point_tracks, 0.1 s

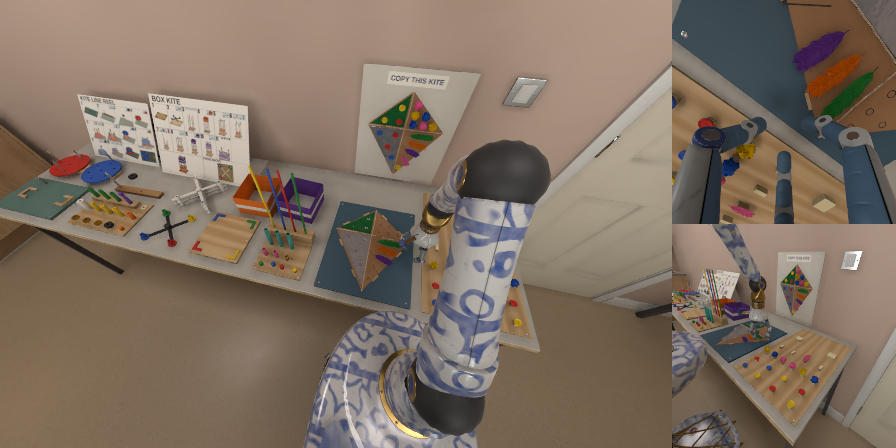R 285 98 806, -1 60 80, 7 -80 60, 46, tips 0 -31 147, 27 15 147, -27 16 147. Base. Camera 1520, 0 -60 -80
0: (425.1, 231.4, 0.710)
1: (415.4, 258.6, 0.786)
2: (412.8, 242.5, 0.826)
3: (0.000, -0.031, 0.147)
4: (0.027, 0.015, 0.147)
5: (-0.027, 0.016, 0.147)
base: (0.000, 0.000, 0.000)

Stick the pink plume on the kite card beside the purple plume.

0: (441.6, 230.2, 0.713)
1: (433.0, 257.2, 0.790)
2: (424.5, 241.7, 0.828)
5: (-0.026, 0.016, 0.147)
